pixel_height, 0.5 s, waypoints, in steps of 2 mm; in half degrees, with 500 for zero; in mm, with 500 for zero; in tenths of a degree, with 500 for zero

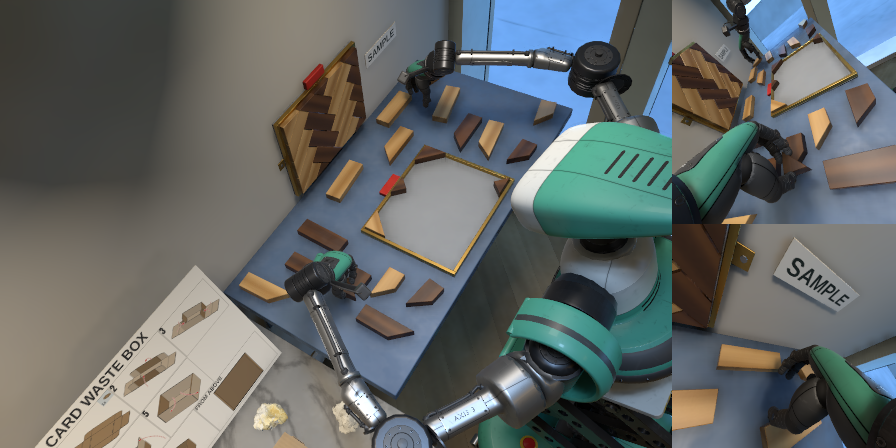R 67 1126 1208, 0 100 0, -42 0 91, 48, tips 14 15 124, 24 78 125, 6 78 125, -10 40 66, -21 39 60. L -141 1120 632, 0 100 0, -31 0 -95, 21, tips 15 -30 123, 25 -67 125, 5 -64 124, -10 -42 57, -22 -41 51. Base. Camera 1990, -12 81 58, 99 14 0

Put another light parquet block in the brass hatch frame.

R425069427501478501499t500500500i500500500m500501500r500500499l499500500 L404255436500553500485t501488497i498512497m501503499r499499499l500500500 B500500500
